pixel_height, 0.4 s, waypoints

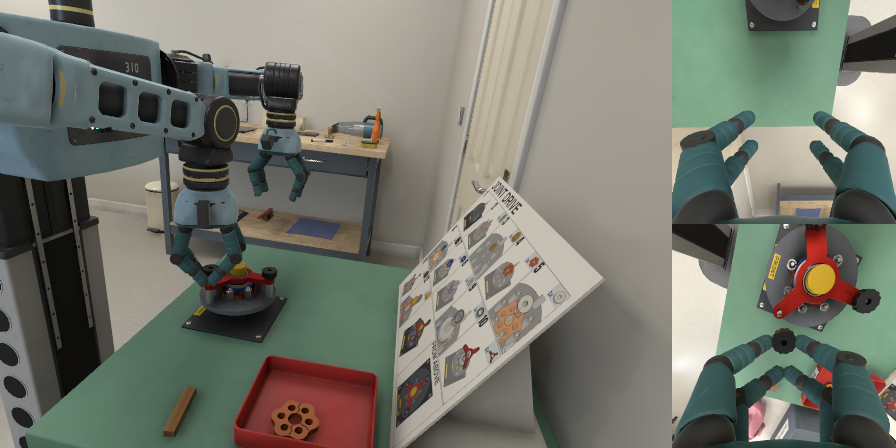R -165 281 515, 0 100 -1, 98 0 19, 20, tips 19 -18 131, 19 18 131, -19 7 127, -19 -7 127. L -104 227 801, 0 100 -1, -98 0 20, 60, tips 18 38 131, 19 -38 131, -19 -38 131, -19 38 131. Base. Camera 403, 3 34 94, 100 -9 0

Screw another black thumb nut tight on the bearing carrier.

R214267116501432501485t500509497i500488496m500498499r500502499 L279190175501500500501t500500500i500500500m500500500r500500500 B500500500
